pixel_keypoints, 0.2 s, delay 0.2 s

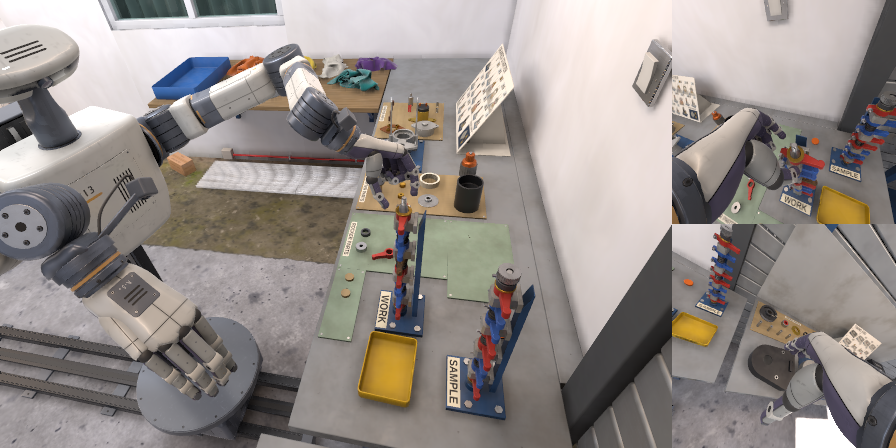R -183 158 491, 9 74 67, 87 27 -41, 96, tips 15 -12 123, 21 106 124, 4 106 125, -13 107 122, -28 104 102. L 120 -54 748, 33 91 25, -89 39 -25, 31, tips 15 -15 124, 15 -79 125, 7 -44 74, -10 -40 66, -21 -39 59. Camera 833, -9 -74 -67

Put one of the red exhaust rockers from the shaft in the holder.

R317596500 L547386509555481509575468507t500501500i500500500m500500500r500500500l500500500
